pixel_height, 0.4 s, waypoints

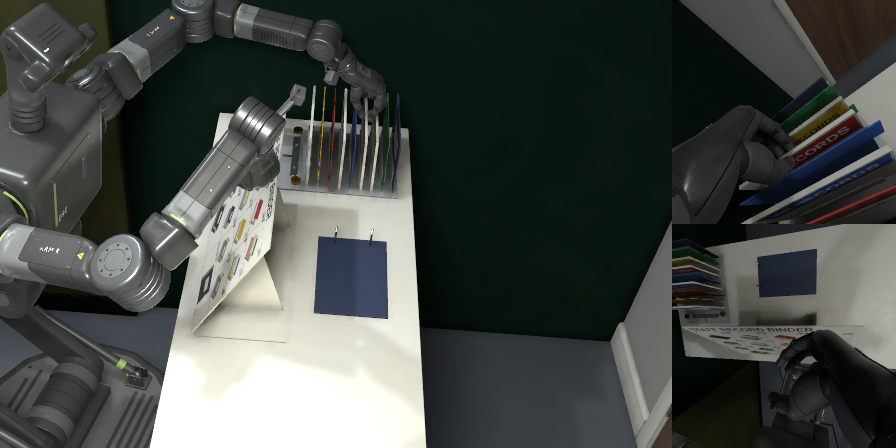R -85 1017 1261, -51 48 71, 56 82 -14, 34, tips 15 22 124, 24 72 125, 6 71 125, -10 40 66, -21 39 60. L 177 1228 1712, 5 100 7, -100 5 2, 1, tips 15 -39 124, 23 -55 125, 5 -55 124, -10 -40 60, -21 -40 55. Base. Camera 1383, 6 68 73, 100 -9 0

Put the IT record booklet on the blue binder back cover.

R241155367500500500501t500500500i500500500m500499500r500500500l501500500 L365113156500500501499t502482493i498510496m500508496r500499497l500498497 B500500500
